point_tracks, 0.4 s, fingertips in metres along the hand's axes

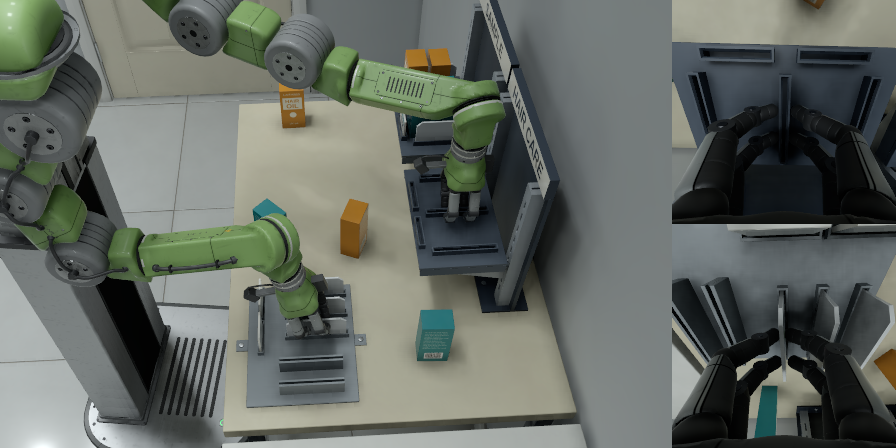R -37 180 1276, 27 60 75, -5 -77 63, 3, tips 19 -11 146, 18 8 146, -18 12 146, -18 -10 147. L 226 -29 1311, 0 63 77, -5 -77 63, 14, tips 18 15 146, 18 -14 146, -18 -14 146, -18 14 146. Base. Camera 1158, -1 -63 -78
0: (294.3, 286.5, 1.185)
1: (314.9, 326.9, 1.268)
2: (314.4, 315.9, 1.283)
3 thumb: (0.019, -0.011, 0.146)
4 index: (0.018, 0.008, 0.146)
5 middle: (-0.018, 0.012, 0.146)
6 ring: (-0.018, -0.010, 0.147)
10: (464.1, 163.0, 1.218)
11: (453.8, 201.0, 1.322)
12: (456.7, 214.5, 1.301)
13 thumb: (0.018, 0.015, 0.146)
14 index: (0.018, -0.014, 0.146)
15 middle: (-0.018, -0.014, 0.146)
16 ring: (-0.018, 0.014, 0.146)
base: (0.000, 0.000, 0.000)

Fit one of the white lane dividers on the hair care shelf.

0: (294.2, 286.3, 1.185)
1: (314.8, 326.7, 1.268)
2: (314.4, 315.8, 1.283)
3 thumb: (0.019, -0.010, 0.147)
4 index: (0.018, 0.009, 0.147)
5 middle: (-0.018, 0.005, 0.146)
6 ring: (-0.018, -0.008, 0.147)
10: (461.3, 151.8, 1.201)
11: (447.5, 182.8, 1.318)
12: (457.6, 213.6, 1.269)
13 thumb: (0.018, 0.037, 0.147)
14 index: (0.018, -0.036, 0.147)
15 middle: (-0.018, -0.037, 0.147)
16 ring: (-0.018, 0.037, 0.147)
